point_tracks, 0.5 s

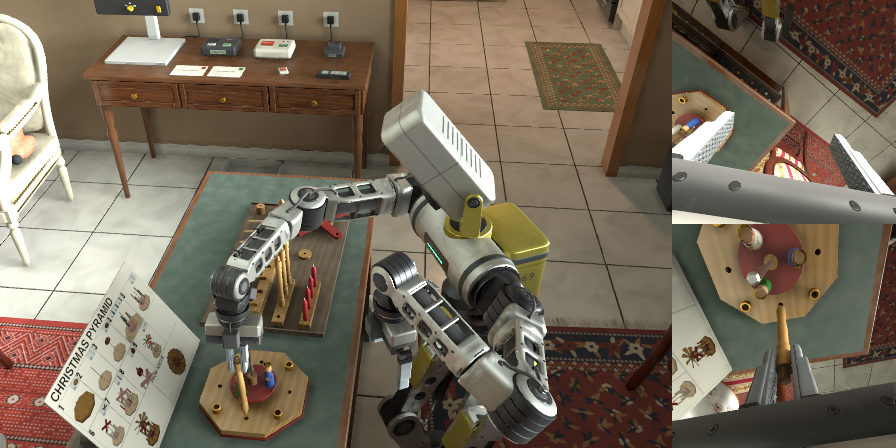R -210 302 1422, 1 89 46, 100 2 -6, 16. L 101 250 1241, 2 80 60, 32 57 -76, 110. Base. Camera 2097, -2 -80 -60
0: (232.6, 318.2, 1.367)
1: (228.5, 364.2, 1.423)
2: (245.3, 364.9, 1.420)
10: (391.3, 310.8, 1.169)
11: (402.8, 383.3, 1.192)
12: (376.5, 333.1, 1.291)
base: (0.000, 0.000, 0.000)

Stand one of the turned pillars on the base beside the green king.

0: (234.0, 325.7, 1.383)
1: (233.5, 371.3, 1.437)
2: (242.6, 371.7, 1.436)
10: (391.4, 310.9, 1.169)
11: (402.9, 383.4, 1.192)
12: (376.5, 333.2, 1.291)
